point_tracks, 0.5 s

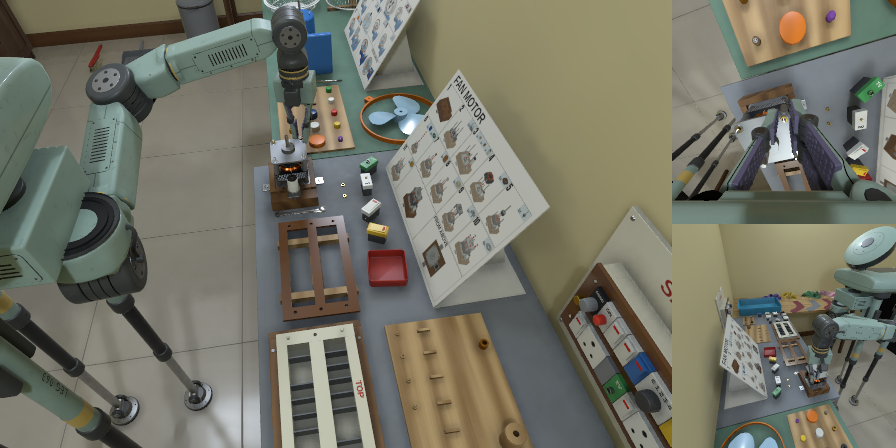R -84 -221 1045, 3 66 75, 99 8 -11, 14. Base. Camera 770, -4 -66 -75
0: (294.5, 85.5, 0.955)
1: (292.6, 130.2, 1.047)
2: (306.7, 130.9, 1.043)
base: (0.000, 0.000, 0.000)

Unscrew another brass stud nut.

0: (296.5, 86.7, 0.952)
1: (299.5, 127.5, 1.053)
2: (303.5, 135.8, 1.032)
